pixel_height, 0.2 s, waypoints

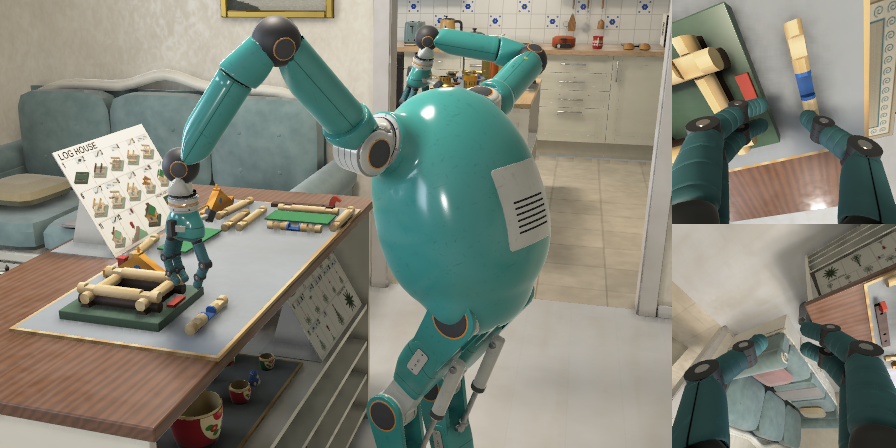R 232 384 2332, -12 95 27, -69 12 -72, 32, tips 0 -25 145, 12 24 147, -12 24 147. L -302 574 1454, 0 100 0, 80 0 -59, 31, tips 0 25 146, 12 -24 147, -12 -24 146. Base. Camera 669, 0 30 95, 100 1 0

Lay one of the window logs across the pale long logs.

R413111285500500500499t500500500i500500500m500500500 L192286083500483500500t500499500i500500500m500500500 B500500500
